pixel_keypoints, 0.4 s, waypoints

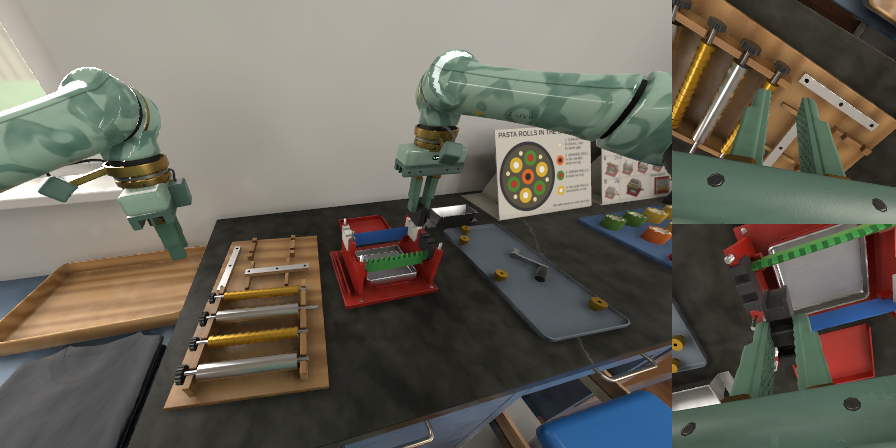R 171 -40 463, 1 82 57, -99 9 -12, 16. L -272 40 386, 1 85 53, -46 -47 76, 22. Base. Head -12 34. Camera 1348, 0 -82 -57

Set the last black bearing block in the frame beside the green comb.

R536395409535487422525489423 L311435499 B500500500
